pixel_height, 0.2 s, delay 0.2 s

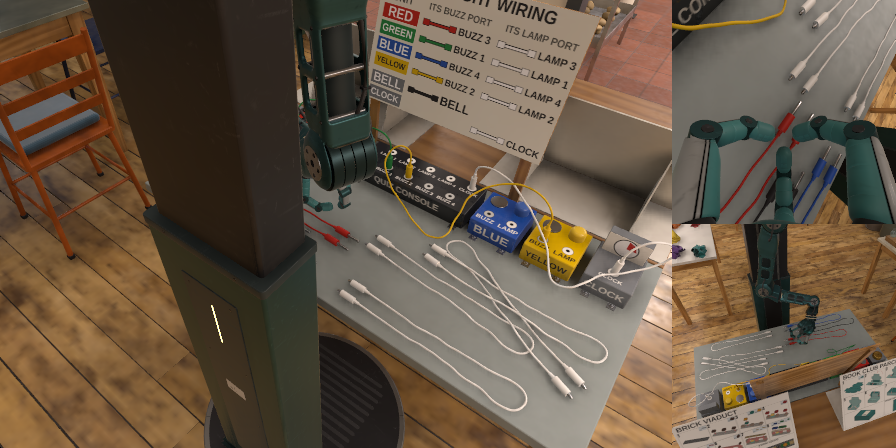R 12 723 782, 38 86 -34, -51 -12 -85, 23, tips 0 -20 136, 17 10 136, -17 10 136. Base. Camera 781, 0 70 71, 100 -1 0

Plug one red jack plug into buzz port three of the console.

R316213052489472510501t500499500i500500500m500500500 B500500500
